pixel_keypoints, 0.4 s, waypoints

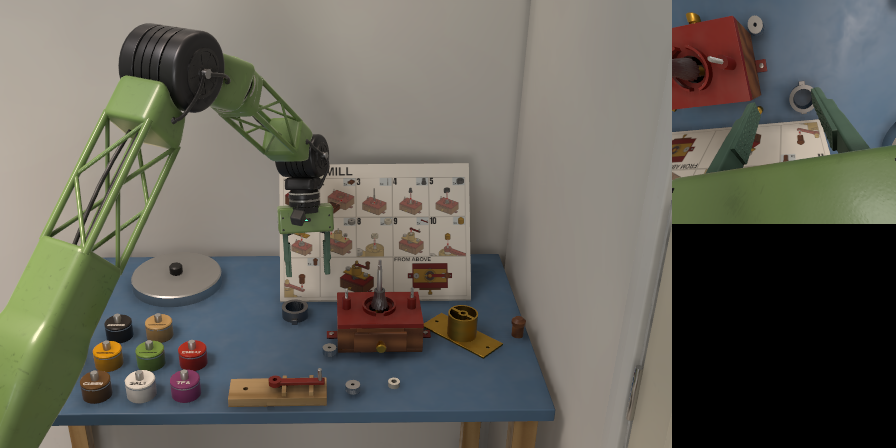R -58 100 1743, 4 99 16, -99 6 -11, 68. Base. Camera 1002, -1 -89 -46

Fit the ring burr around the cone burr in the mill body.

R455522528478604523437607524 B500500500
